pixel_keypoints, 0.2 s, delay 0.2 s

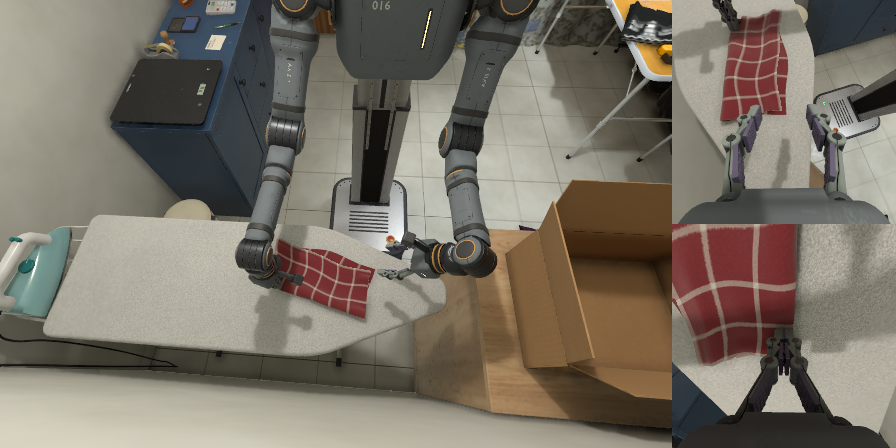R -170 165 886, 3 44 90, -35 85 -40, 0. L 134 91 799, -61 11 79, 35 -85 40, 60. Camera 1763, -3 -43 -90

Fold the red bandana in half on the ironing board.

R422567502435579504430593500 L591550500
